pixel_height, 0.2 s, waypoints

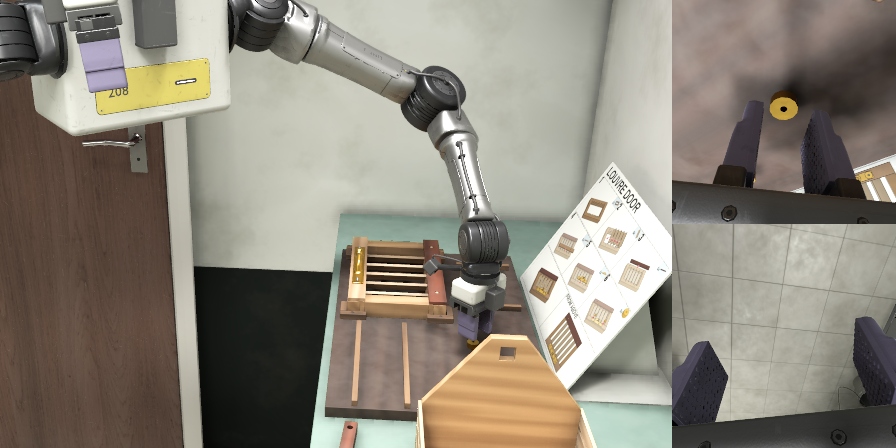R -244 210 878, 13 99 -7, 28 -10 -96, 94. L 272 774 1312, 1 100 -1, 75 0 66, 31. Base. Camera 840, 1 40 92, 100 -2 0

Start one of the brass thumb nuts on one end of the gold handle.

R104071630 L473332053500499500500 B500500500
